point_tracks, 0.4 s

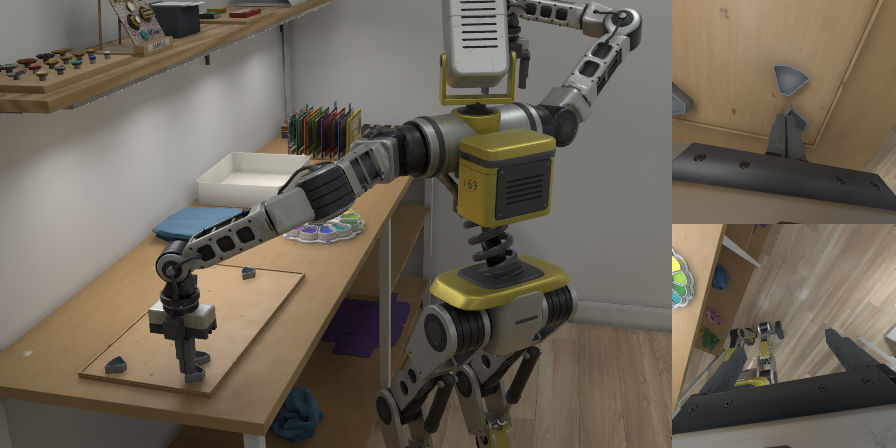R 434 -355 2098, 2 93 36, 88 -19 43, 110. L -273 260 1492, 2 93 36, 96 8 -27, 1. Base. Camera 1588, -2 -93 -36
0: (505.4, 38.4, 2.055)
1: (482.7, 88.4, 2.070)
2: (522.7, 82.7, 2.126)
10: (180.3, 306.3, 1.448)
11: (191.6, 365.4, 1.489)
12: (181.2, 363.9, 1.495)
base: (0.000, 0.000, 0.000)

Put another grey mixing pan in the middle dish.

0: (505.5, 38.4, 2.055)
1: (482.7, 88.4, 2.070)
2: (522.7, 82.7, 2.126)
10: (183.2, 276.9, 1.450)
11: (194.1, 336.8, 1.491)
12: (184.3, 335.4, 1.496)
